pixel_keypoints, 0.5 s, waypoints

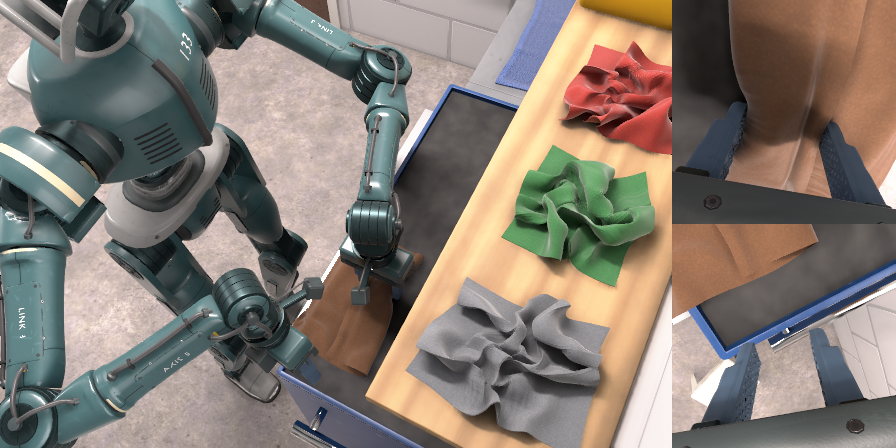R -52 218 982, 33 59 74, 70 37 -61, 40. L 76 102 1109, 12 50 86, -86 -38 34, 56. Base. Camera 1417, -12 -50 -86

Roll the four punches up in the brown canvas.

R433657500 L538539500526575498560599502 B500500500
